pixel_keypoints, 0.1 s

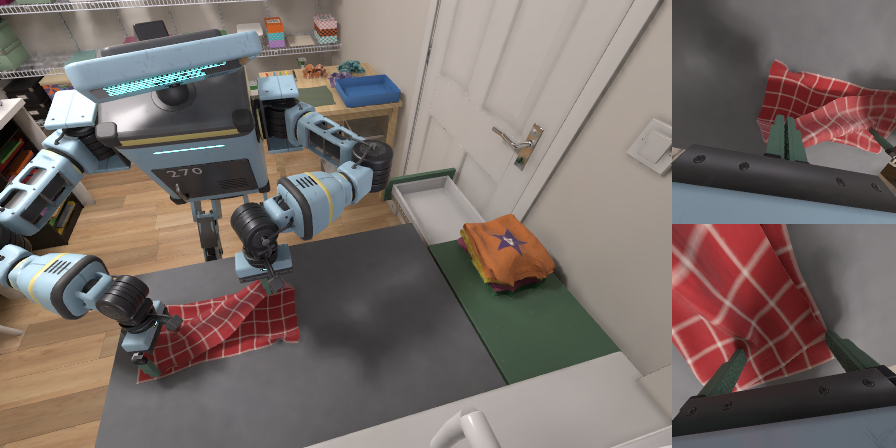R -430 308 771, 2 75 66, 9 65 -75, 110. L -152 149 727, -1 69 72, -97 18 -18, 2. Base. Camera 1553, 0 -69 -73

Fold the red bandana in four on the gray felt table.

R307644501335651497319721504 L422529509425580508437576510 B500500500
